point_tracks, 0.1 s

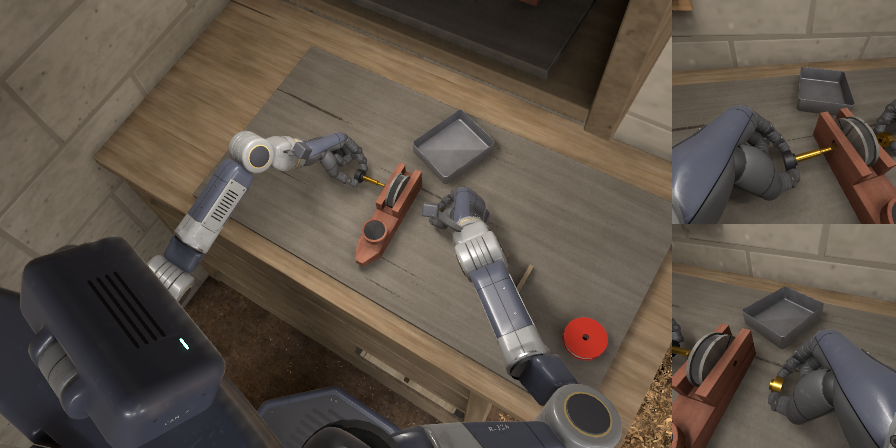R 201 -24 1243, -37 11 92, 50 -81 30, 10, tips 15 29 124, 15 62 126, 7 45 62, -10 43 56, -22 42 51. L 44 -103 1292, 65 59 48, -50 81 -30, 13, tips 15 -27 125, 15 -65 126, 7 -45 62, -10 -43 56, -22 -42 51. Base. Camera 1165, -14 -43 -89
0: (473.2, 201.7, 1.133)
1: (434.5, 216.8, 1.239)
2: (441.4, 204.4, 1.248)
3: (0.015, 0.029, 0.124)
4: (0.015, 0.062, 0.126)
5: (0.007, 0.045, 0.062)
6: (-0.010, 0.043, 0.056)
7: (-0.022, 0.042, 0.051)
10: (317.6, 133.7, 1.234)
11: (352.9, 178.7, 1.287)
12: (360.8, 166.1, 1.297)
13: (0.015, -0.027, 0.125)
14: (0.015, -0.065, 0.126)
15: (0.007, -0.045, 0.062)
16: (-0.010, -0.043, 0.056)
17: (-0.022, -0.042, 0.051)
base: (0.000, 0.000, 0.000)

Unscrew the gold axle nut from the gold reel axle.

0: (474.2, 204.0, 1.139)
1: (436.7, 216.8, 1.246)
2: (441.3, 208.6, 1.252)
3: (0.016, 0.038, 0.122)
4: (0.017, 0.053, 0.123)
6: (-0.011, 0.042, 0.056)
7: (-0.021, 0.042, 0.051)
10: (317.2, 137.6, 1.250)
11: (355.9, 179.3, 1.298)
12: (360.7, 171.6, 1.304)
13: (0.015, -0.037, 0.122)
14: (0.017, -0.055, 0.123)
16: (-0.010, -0.043, 0.055)
17: (-0.021, -0.041, 0.052)
